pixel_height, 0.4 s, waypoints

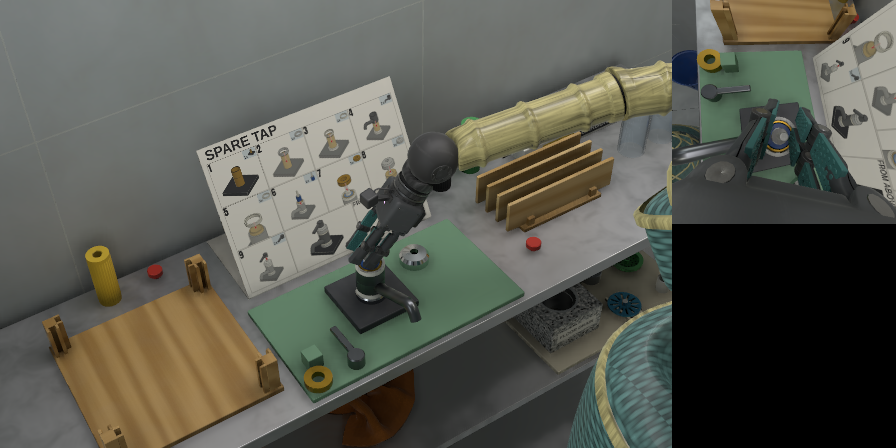R -16 1251 1292, -53 84 -7, -13 0 99, 25. Camera 1390, -4 67 74, 100 5 0

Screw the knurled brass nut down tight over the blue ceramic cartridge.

R363246150501498500512
